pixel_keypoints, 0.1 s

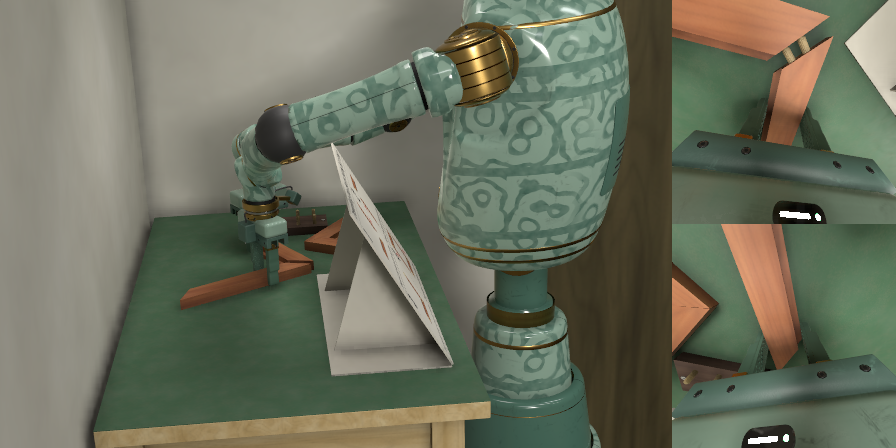R -153 40 2175, 5 94 33, -84 22 -50, 44. L -135 96 2017, 4 94 34, 55 26 -79, 44. Base. Camera 765, -5 -94 -33

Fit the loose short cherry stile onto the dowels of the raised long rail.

R421448497436526496414535498 L425486500437580502422568498 B500500500
